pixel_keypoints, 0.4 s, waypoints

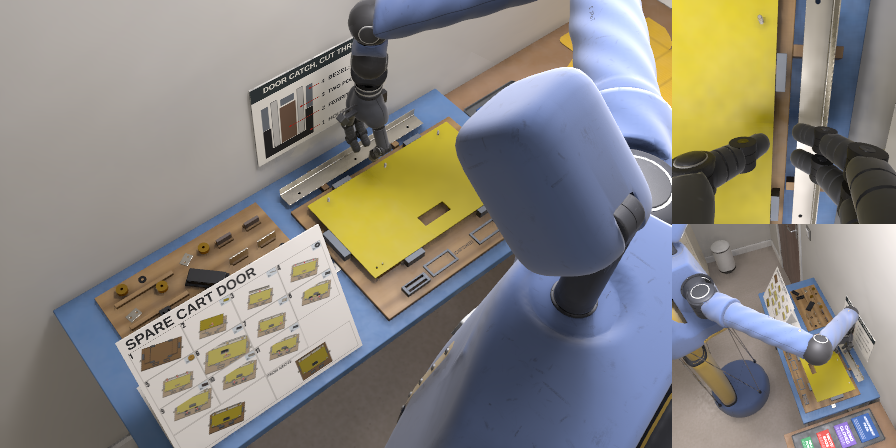R 71 -179 1755, 1 59 81, -61 -64 47, 23, tips 0 -27 177, 15 18 178, -15 18 178. Base. Camera 1402, 1 -58 -81

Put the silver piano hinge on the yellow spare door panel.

R529327501531386504524376499t500508500i500497500m500497500 B500500500
